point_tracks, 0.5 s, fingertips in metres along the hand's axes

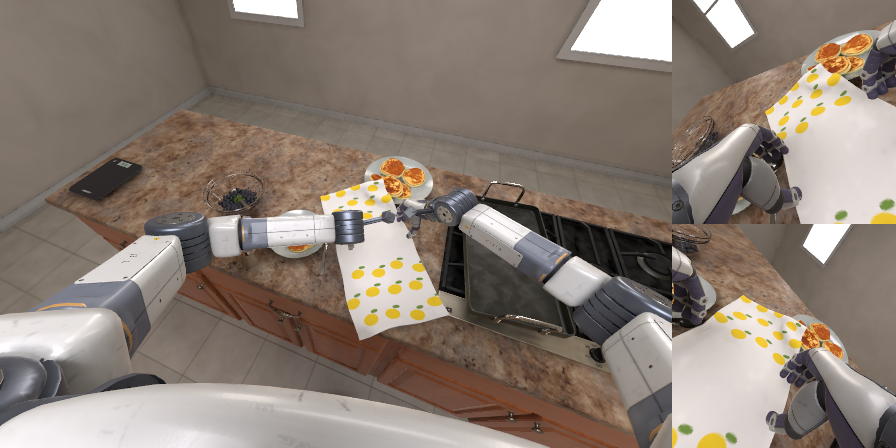R 216 7 797, -11 64 76, -23 -76 61, 51, tips 15 14 124, 21 80 125, 4 79 125, -12 80 121, -27 82 109. L 35 40 771, 10 60 80, 23 76 -60, 50, tips 15 -14 125, 21 -79 126, 4 -80 126, -13 -80 121, -27 -81 109. Base. Head 9 52. Camera 1628, 0 -62 -78
0: (417.8, 197.9, 0.705)
1: (408.7, 234.3, 0.775)
2: (399.7, 216.9, 0.818)
3 thumb: (0.015, 0.014, 0.124)
4 index: (0.021, 0.080, 0.125)
5 middle: (0.004, 0.079, 0.125)
6 ring: (-0.012, 0.080, 0.121)
7 little: (-0.027, 0.082, 0.109)
10: (343.9, 211.1, 0.675)
11: (349.7, 245.9, 0.750)
12: (343.7, 227.3, 0.792)
13 thumb: (0.015, -0.014, 0.125)
14 index: (0.021, -0.079, 0.126)
15 middle: (0.004, -0.080, 0.126)
16 ring: (-0.013, -0.080, 0.121)
17 little: (-0.027, -0.081, 0.109)
base: (0.000, 0.000, 0.000)
head: (0.149, 0.899)

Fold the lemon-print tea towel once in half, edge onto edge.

0: (410.2, 209.7, 0.770)
1: (402.1, 242.3, 0.840)
2: (394.5, 225.7, 0.883)
6 ring: (-0.012, 0.080, 0.122)
7 little: (-0.027, 0.081, 0.109)
10: (342.4, 221.0, 0.742)
11: (348.0, 252.0, 0.816)
12: (342.9, 234.6, 0.859)
15 middle: (0.004, -0.080, 0.125)
16 ring: (-0.013, -0.079, 0.122)
17 little: (-0.028, -0.081, 0.110)
